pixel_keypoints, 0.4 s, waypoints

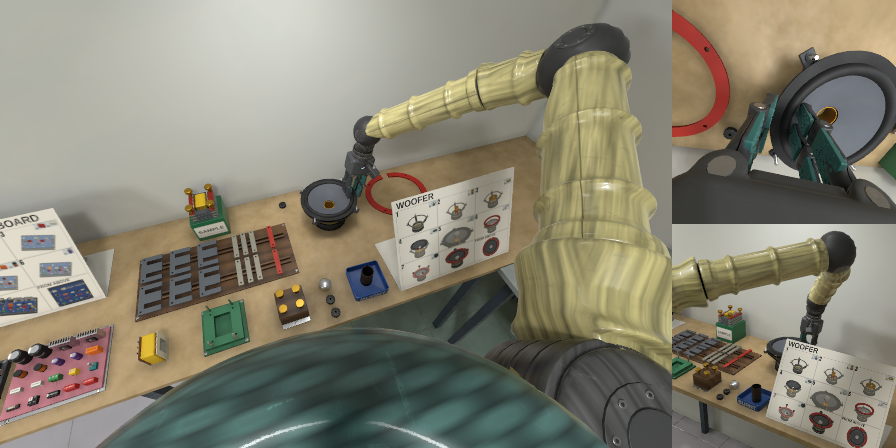R 57 -122 1011, -16 65 74, -92 17 -34, 28. Base. Head -19 52. Camera 847, 0 -62 -79

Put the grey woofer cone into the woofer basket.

R522409508520449505510450509 B500500500
